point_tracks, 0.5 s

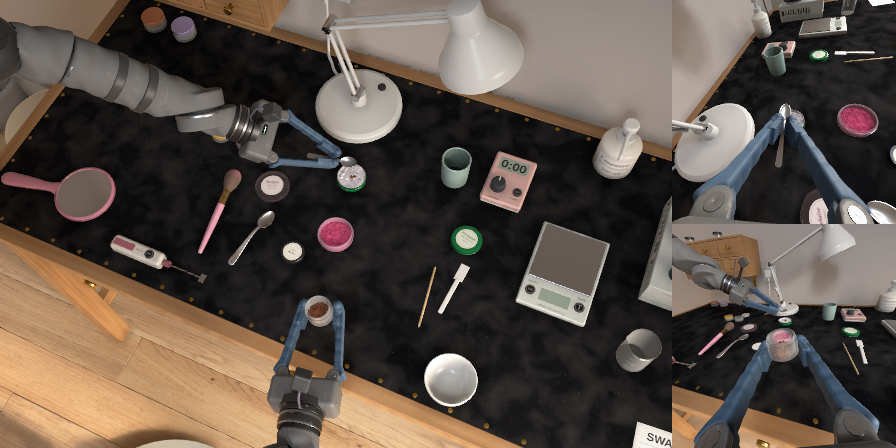R -23 137 1106, 15 -79 59, 98 3 -21, 36. L -9 -120 1281, 87 28 40, -25 96 -12, 3. Camera 1140, -7 -46 -89
0: (306.6, 382.7, 1.036)
1: (303.0, 310.2, 1.112)
2: (337.8, 312.3, 1.101)
10: (269.6, 134.2, 1.233)
11: (328.6, 162.2, 1.280)
12: (331.8, 150.3, 1.282)

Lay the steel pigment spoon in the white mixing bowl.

0: (302.4, 392.6, 1.033)
1: (301.2, 317.7, 1.104)
2: (330.8, 321.1, 1.098)
10: (274.1, 145.1, 1.198)
11: (332.0, 176.1, 1.250)
12: (333.2, 166.3, 1.259)
